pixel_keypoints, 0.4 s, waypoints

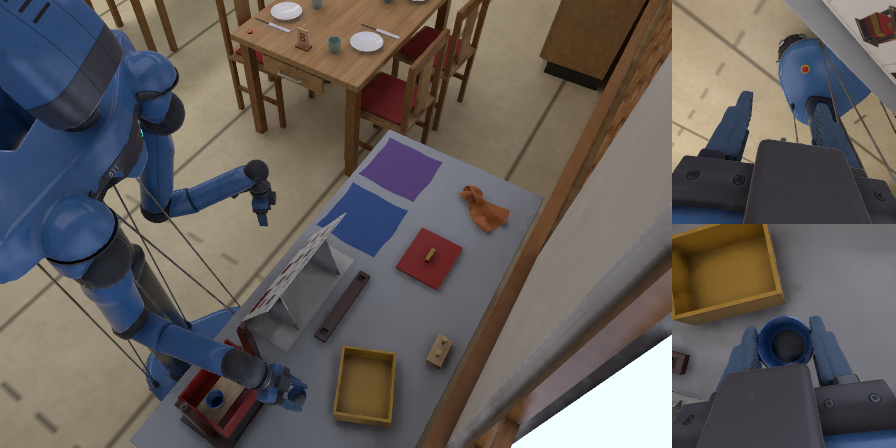R -101 470 1310, 64 55 55, -20 80 -56, 50. L -244 -31 1665, 0 58 82, -6 81 -58, 60. Base. Camera 1531, 0 -58 -82

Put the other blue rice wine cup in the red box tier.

R423728496458748485446778491 L424452500427499500430471500 B500500500
